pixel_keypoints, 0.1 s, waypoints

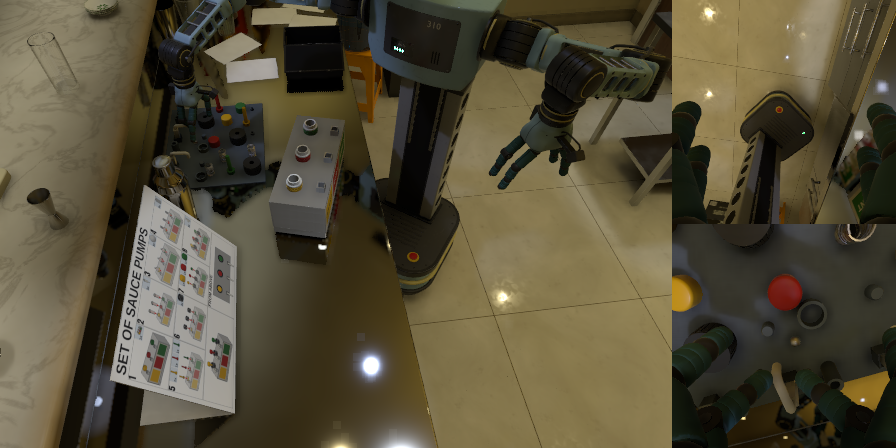R -412 -305 1370, 1 60 80, -22 78 -59, 102, tips 18 -43 131, 19 75 127, -19 16 131, -19 -17 131. L 382 -106 910, 0 60 80, -96 22 -16, 112, tips 19 66 131, 19 -66 131, -19 -66 131, -19 66 131. Base. Camera 1000, 0 -60 -80

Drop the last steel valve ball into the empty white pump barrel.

R355320524374347523354389522t500500500i500500500m500500500r500500500 L713349500 B500500500
